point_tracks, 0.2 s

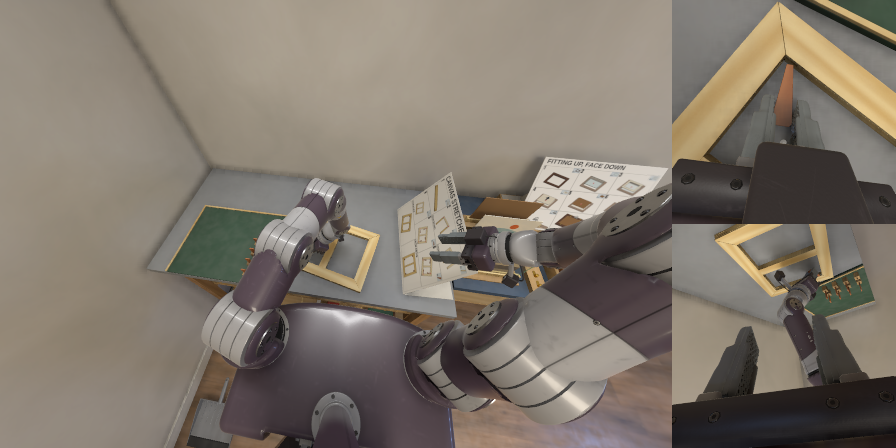R 272 61 582, -58 8 81, -57 68 -47, 52. L -125 114 948, -62 51 60, -12 -82 57, 19. Base. Camera 883, 0 -56 -83
0: (492.7, 247.1, 0.485)
1: (444.3, 236.8, 0.599)
2: (434.6, 256.9, 0.566)
10: (322.2, 236.7, 0.876)
11: (305.3, 246.0, 0.959)
12: (305.8, 254.2, 0.937)
base: (0.000, 0.000, 0.000)

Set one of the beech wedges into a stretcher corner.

0: (492.7, 247.2, 0.485)
1: (444.3, 236.9, 0.599)
2: (434.6, 256.9, 0.566)
10: (322.3, 237.4, 0.877)
11: (305.6, 248.5, 0.955)
12: (305.9, 252.7, 0.944)
